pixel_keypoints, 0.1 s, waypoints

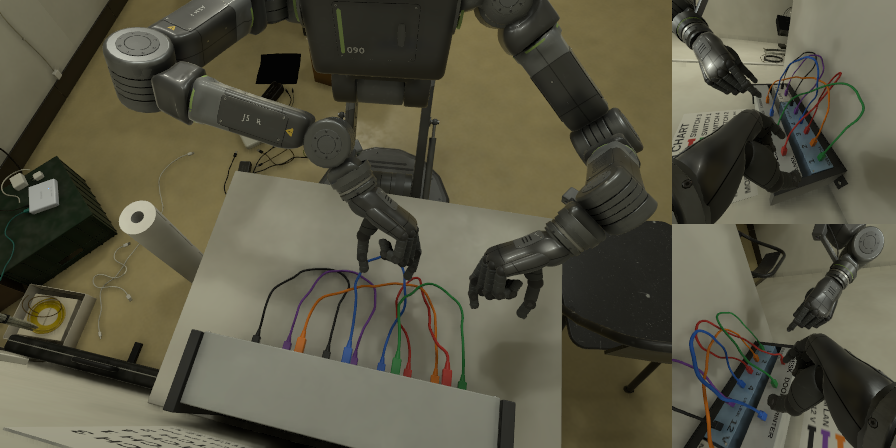R 81 72 676, -8 93 36, 97 15 -17, 36, tips 15 12 125, 15 82 125, 6 44 74, -10 41 66, -21 40 59. L 256 128 661, -10 93 35, 97 17 -18, 37, tips 15 -11 124, 15 -82 126, 6 -44 74, -10 -41 66, -21 -39 59. Camera 1653, -9 -43 -90

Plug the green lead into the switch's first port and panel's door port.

R557446496532546503563554505t500500500i500500500m500500500r500500500l500499501 L691499477692610485651599486t500501500i500499500m500500500r500500500l501500500
